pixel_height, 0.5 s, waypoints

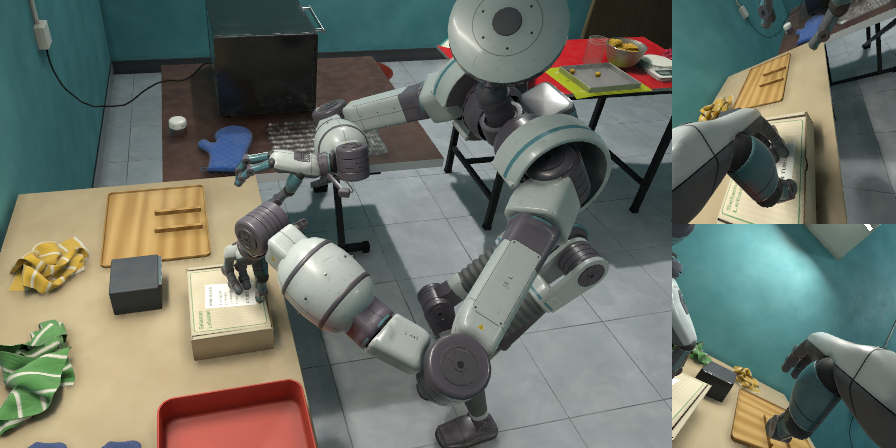R -154 844 1196, -71 70 -6, -70 -71 -5, 80, tips 21 8 153, 30 109 155, 5 108 155. L -145 955 962, 11 99 -12, 69 -17 -71, 38, tips 21 -28 153, 29 -86 154, 6 -87 154. Base. Camera 1047, 3 62 79, 100 -5 0

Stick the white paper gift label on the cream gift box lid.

R256190203t500500500i500500500m500500500 L250291086499500499504t500500500i500494501m501497500 B500500500
